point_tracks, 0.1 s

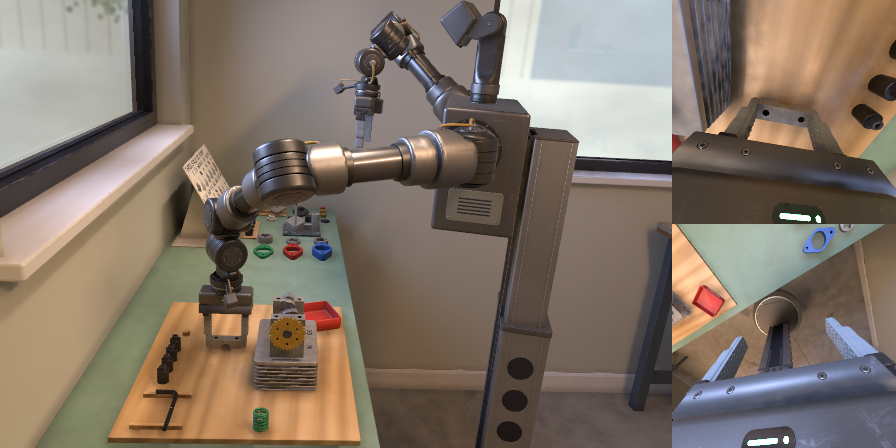R 76 -232 1614, -6 95 30, 22 -28 94, 110. L -241 254 1284, -6 95 30, -100 -4 -6, 65. Base. Camera 1533, 6 -95 -30
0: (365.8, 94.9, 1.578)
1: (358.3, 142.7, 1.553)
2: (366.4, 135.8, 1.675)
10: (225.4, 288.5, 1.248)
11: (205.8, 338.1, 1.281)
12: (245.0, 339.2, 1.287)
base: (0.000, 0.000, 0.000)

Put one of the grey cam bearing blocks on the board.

0: (365.7, 95.0, 1.578)
1: (358.2, 142.8, 1.553)
2: (366.3, 135.9, 1.675)
10: (225.5, 289.5, 1.249)
11: (208.8, 339.1, 1.283)
12: (242.2, 340.0, 1.287)
